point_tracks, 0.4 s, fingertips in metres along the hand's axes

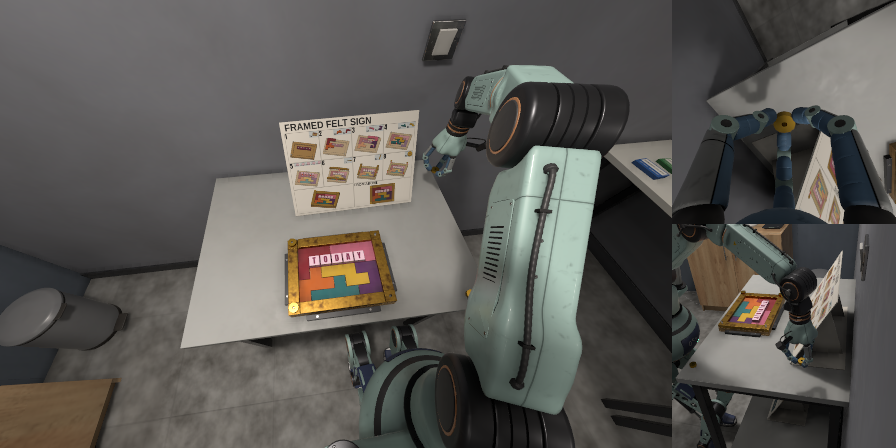R 345 -192 773, 0 52 86, -75 57 -35, 22, tips 0 -18 146, 17 9 146, -17 10 146. Base. Camera 657, 0 -53 -85
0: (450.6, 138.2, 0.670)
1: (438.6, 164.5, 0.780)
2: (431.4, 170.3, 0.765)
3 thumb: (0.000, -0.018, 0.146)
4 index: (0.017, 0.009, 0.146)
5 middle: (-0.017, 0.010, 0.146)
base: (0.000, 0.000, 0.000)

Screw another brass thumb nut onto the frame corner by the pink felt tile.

0: (462.3, 161.7, 0.602)
1: (445.4, 187.7, 0.710)
2: (442.3, 193.2, 0.698)
3 thumb: (0.000, -0.012, 0.144)
4 index: (0.010, 0.006, 0.143)
5 middle: (-0.010, 0.005, 0.143)
